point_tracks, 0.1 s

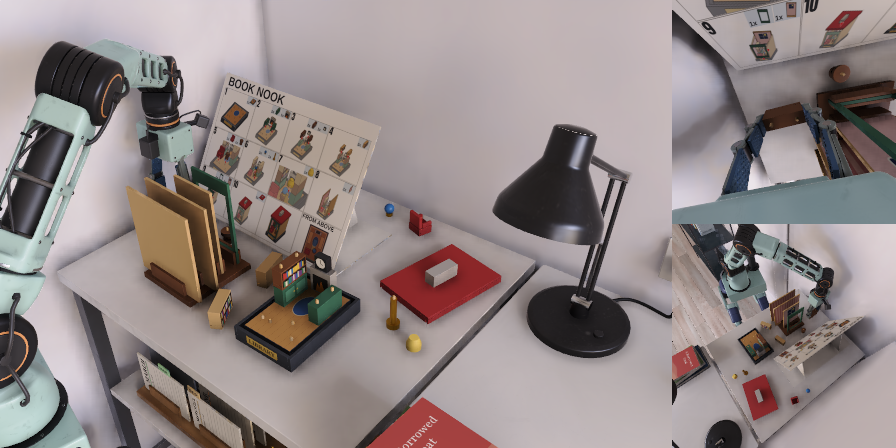R -331 -38 1394, -1 85 53, 80 32 -50, 63. Base. Camera 817, -3 -82 -57
0: (166.3, 151.6, 1.330)
1: (160.2, 198.1, 1.414)
2: (187.6, 210.6, 1.373)
base: (0.000, 0.000, 0.000)

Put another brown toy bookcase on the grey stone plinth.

0: (162.7, 130.6, 1.302)
1: (159.7, 179.1, 1.387)
2: (181.2, 191.6, 1.345)
